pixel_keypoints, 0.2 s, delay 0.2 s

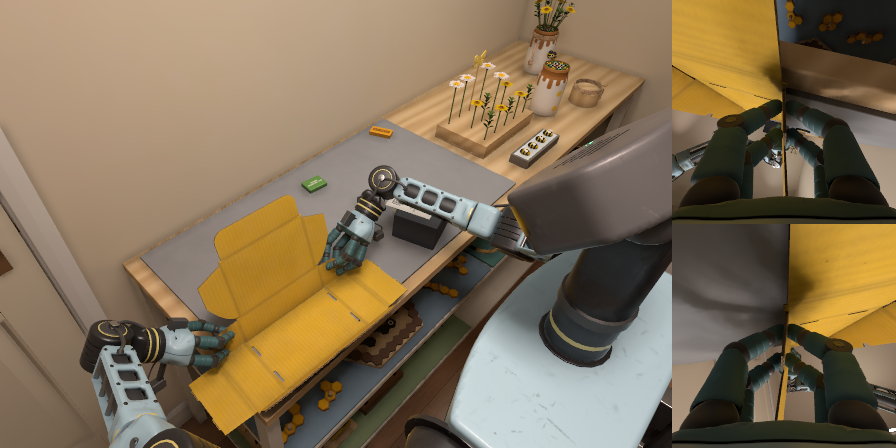R -6 94 1065, -53 85 1, 62 39 -68, 0, tips 18 -4 131, 19 8 131, -19 6 130, -19 -6 130. L -221 230 921, 68 14 72, -67 -29 68, 0, tips 18 8 131, 19 -8 132, -19 -8 131, -19 9 132. Base. Camera 846, 0 -73 -69

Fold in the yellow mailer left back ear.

R528498494495559495501566499t499526483i500457461m500462467r500541460 L340702467389681483393688490t500471479i500542463m500542464r500455460 B500500500
